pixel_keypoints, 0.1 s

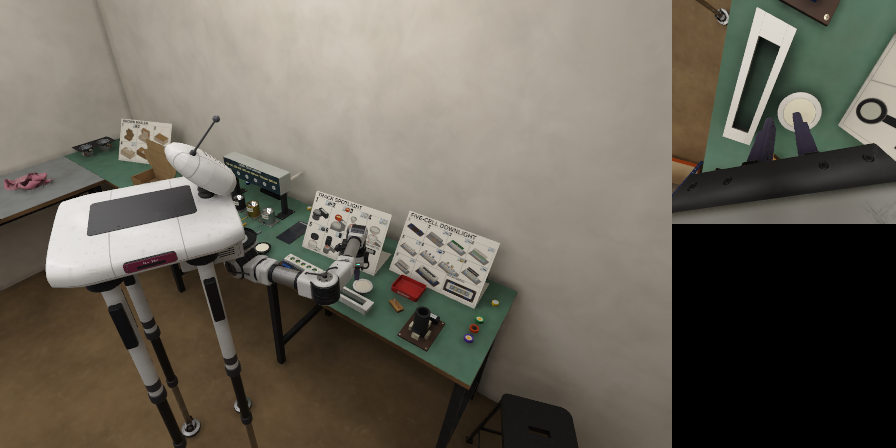R 90 221 1680, 0 83 56, 1 -56 83, 25. Base. Camera 1247, 0 -82 -57

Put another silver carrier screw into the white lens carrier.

R532547490533584490529574490 B500500500
